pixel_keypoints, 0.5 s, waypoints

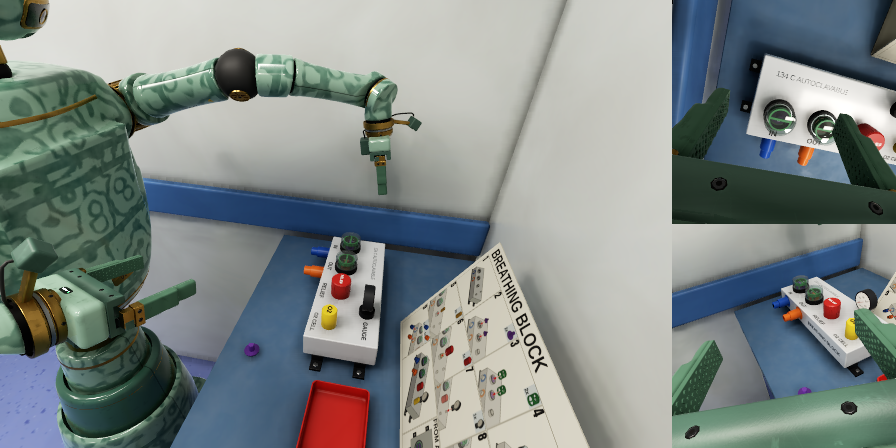R -249 73 470, 51 -23 83, 85 23 -47, 110. L 115 -104 834, 12 88 46, -11 47 -88, 86. Camera 1474, 5 -84 -53

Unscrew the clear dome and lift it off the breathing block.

R220633501297556501353598501 L548409500555492496553465497
